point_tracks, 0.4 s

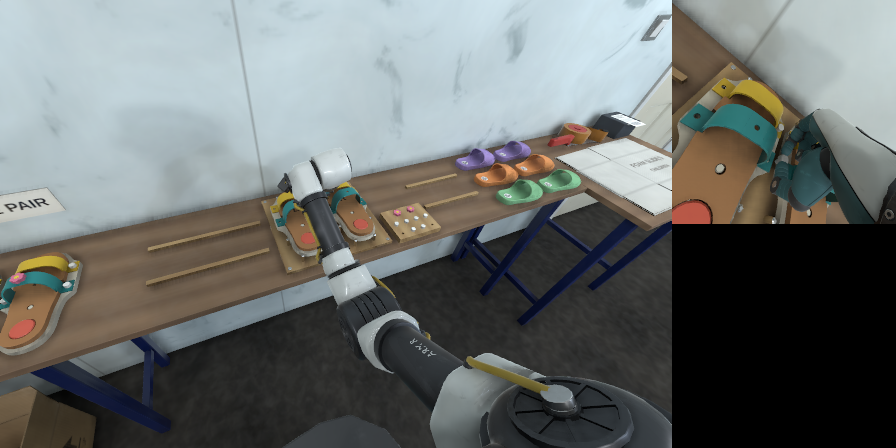R -47 -51 796, 6 68 73, -34 -68 65, 3, tips 18 32 106, 19 55 108, 7 44 68, -10 42 60, -22 40 54. Base. Head -30 40. Camera 583, 5 -71 -71
0: (313.6, 170.4, 0.708)
1: (319.6, 207.6, 0.788)
2: (317.2, 202.4, 0.804)
3: (0.018, 0.032, 0.106)
4: (0.019, 0.055, 0.108)
5: (0.007, 0.044, 0.068)
6: (-0.010, 0.042, 0.060)
7: (-0.022, 0.040, 0.054)
base: (0.000, 0.000, 0.000)
head: (-0.518, 0.698)

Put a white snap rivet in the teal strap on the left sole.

0: (313.4, 173.4, 0.714)
1: (319.3, 209.7, 0.796)
2: (317.0, 204.9, 0.809)
3: (0.017, 0.033, 0.106)
4: (0.019, 0.053, 0.106)
5: (0.007, 0.044, 0.067)
7: (-0.021, 0.040, 0.054)
head: (-0.515, 0.699)
